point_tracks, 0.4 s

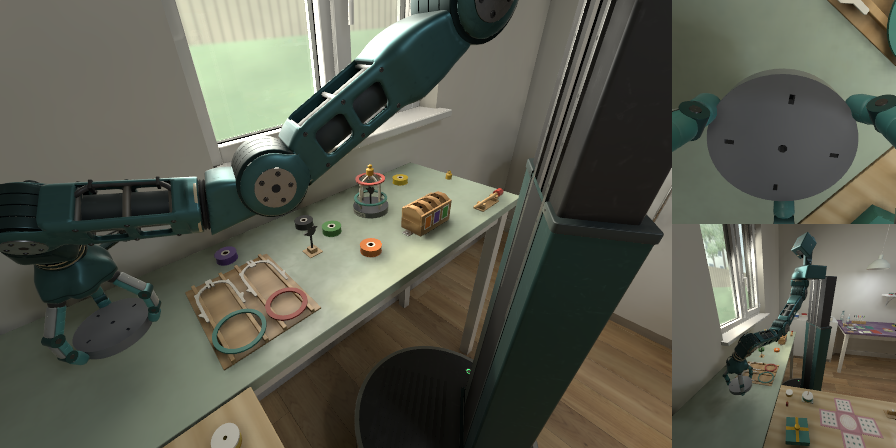R -367 164 496, 8 84 54, 71 33 -62, 102, tips 0 -60 152, 51 29 153, -51 30 152. Base. Camera 481, -8 -84 -53
0: (72.5, 267.3, 0.431)
1: (104.2, 303.7, 0.534)
2: (122.8, 343.9, 0.458)
3: (0.000, -0.060, 0.152)
4: (0.051, 0.029, 0.153)
5: (-0.051, 0.030, 0.152)
base: (0.000, 0.000, 0.000)

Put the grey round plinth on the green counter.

0: (85.1, 285.0, 0.449)
1: (114.4, 319.1, 0.548)
2: (131.4, 354.9, 0.481)
3: (0.000, -0.027, 0.148)
4: (0.008, 0.006, 0.141)
5: (-0.008, 0.005, 0.141)
